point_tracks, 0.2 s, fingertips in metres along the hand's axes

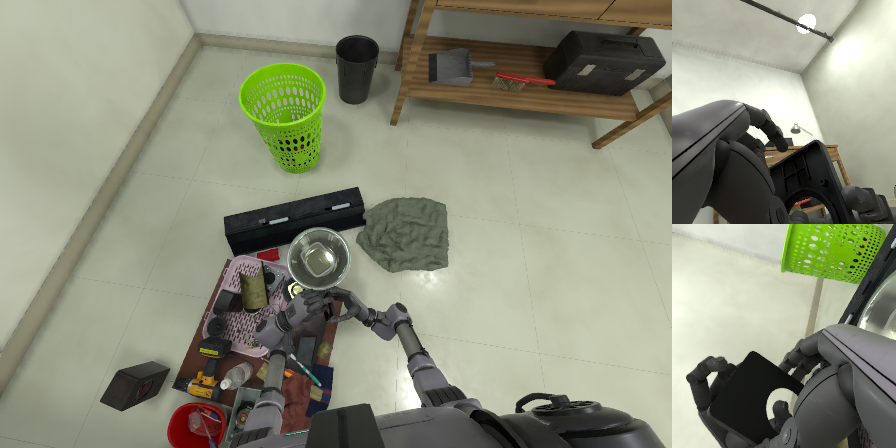R -20 278 759, -92 6 -40, -26 -85 47, 72, tips 15 4 125, 24 90 125, 5 90 125, -15 90 122, -36 84 109. L -23 253 733, 89 -21 41, -17 67 72, 39, tips 15 -9 117, 24 -84 118, 5 -43 74, -11 -40 66, -27 -38 59. Base. Head -9 69. Camera 1104, 0 -36 -93
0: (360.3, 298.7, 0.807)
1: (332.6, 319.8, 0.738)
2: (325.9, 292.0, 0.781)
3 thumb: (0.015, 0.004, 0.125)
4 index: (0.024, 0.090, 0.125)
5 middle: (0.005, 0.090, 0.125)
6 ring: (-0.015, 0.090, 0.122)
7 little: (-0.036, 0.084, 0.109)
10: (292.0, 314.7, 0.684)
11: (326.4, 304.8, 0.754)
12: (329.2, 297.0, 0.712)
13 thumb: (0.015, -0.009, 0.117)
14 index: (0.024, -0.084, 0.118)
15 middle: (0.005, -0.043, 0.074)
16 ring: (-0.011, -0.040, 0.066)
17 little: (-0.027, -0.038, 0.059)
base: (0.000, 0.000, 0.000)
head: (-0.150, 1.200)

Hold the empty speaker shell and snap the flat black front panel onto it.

0: (360.0, 298.8, 0.807)
1: (331.7, 317.5, 0.741)
2: (326.1, 294.3, 0.777)
3 thumb: (0.019, 0.046, 0.118)
4 index: (0.022, 0.066, 0.124)
5 middle: (0.005, 0.078, 0.123)
6 ring: (-0.015, 0.084, 0.122)
10: (280.5, 317.3, 0.672)
11: (316.6, 307.0, 0.743)
12: (318.7, 299.2, 0.700)
13 thumb: (0.015, -0.009, 0.116)
head: (-0.151, 1.200)
